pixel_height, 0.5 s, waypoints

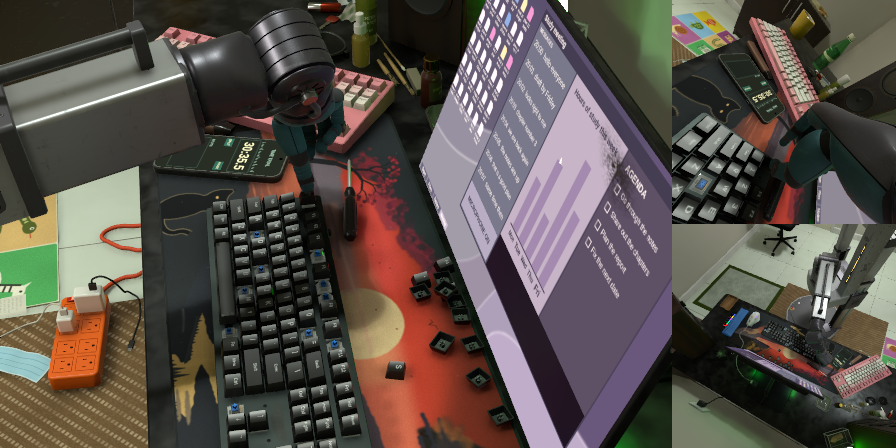R -65 686 929, 11 99 -4, -8 5 100, 8, tips 15 28 122, 15 67 123, 6 36 86, -9 31 78, -18 31 69. Camera 739, -3 63 77, 100 4 0

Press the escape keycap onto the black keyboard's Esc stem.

R304169051500500500501t500500500i500500500m500500501r500500500l500501502
